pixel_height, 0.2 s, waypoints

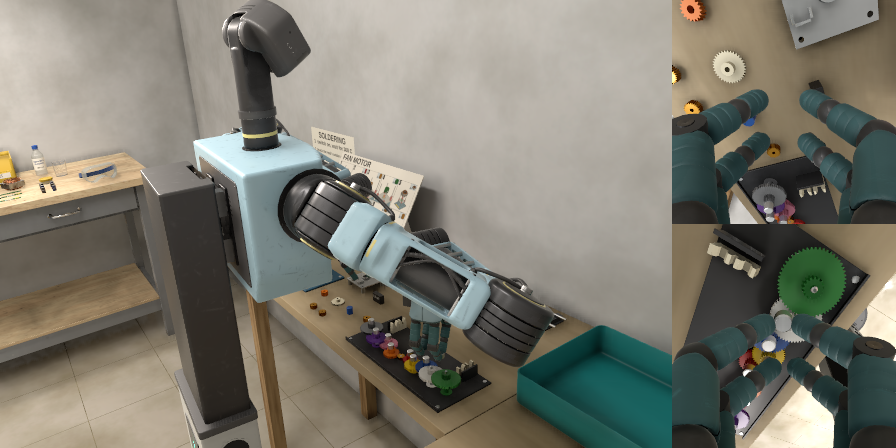R 137 647 948, 1 100 0, -47 0 -88, 10, tips 19 -13 130, 19 13 130, -19 10 129, -19 -10 129. L 10 635 1297, 0 100 0, 98 0 21, 21, tips 19 18 131, 19 -19 131, -19 -19 131, -19 19 131. Base. Camera 727, -3 36 93, 100 8 0

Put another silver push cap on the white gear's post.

R416352074500490501490t500503499i500497499m500499500r500500500 L359270092500500500501t500500500i500499500m500500500r500501500 B500500500
